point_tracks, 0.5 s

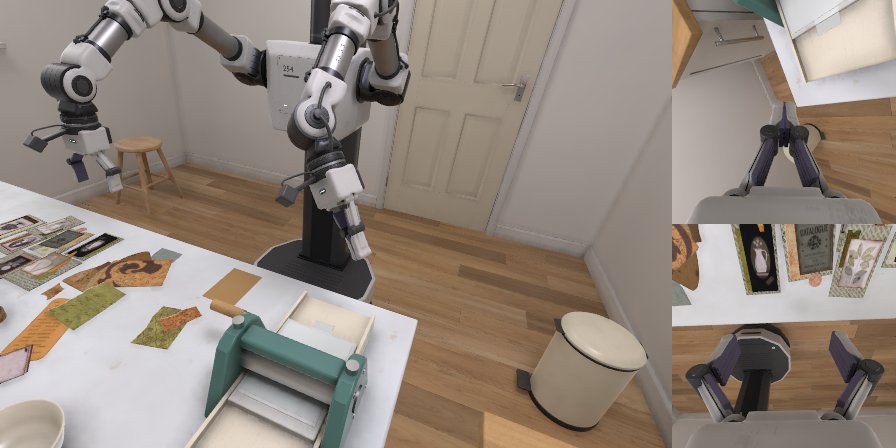R -541 -87 770, -8 87 49, -92 -25 30, 96. L 39 42 552, 37 93 1, -52 19 83, 0. Camera 457, 7 -87 -49
0: (83.0, 132.4, 0.712)
1: (116.8, 190.5, 0.753)
2: (80.5, 179.6, 0.788)
10: (332.0, 180.3, 0.551)
11: (355.3, 249.4, 0.561)
12: (362.4, 247.9, 0.544)

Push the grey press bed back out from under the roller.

0: (83.0, 132.5, 0.712)
1: (116.8, 190.6, 0.753)
2: (80.5, 179.7, 0.788)
10: (290.1, 239.3, 0.533)
11: (318.6, 311.4, 0.521)
12: (322.4, 310.1, 0.503)
